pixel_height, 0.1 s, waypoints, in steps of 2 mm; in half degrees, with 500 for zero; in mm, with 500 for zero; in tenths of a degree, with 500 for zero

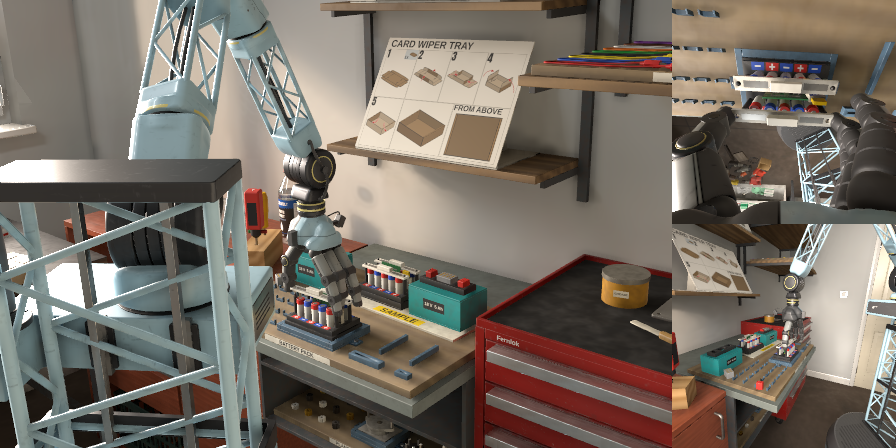R -75 653 1564, -1 100 -1, 73 1 -69, 127, tips 0 -78 176, 30 95 176, 0 72 179, -30 94 176. Base. Camera 1633, -1 31 95, 100 4 0

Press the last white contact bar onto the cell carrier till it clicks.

R314290490501500500485t500546500i500501500m500433490r500500500 B500500500
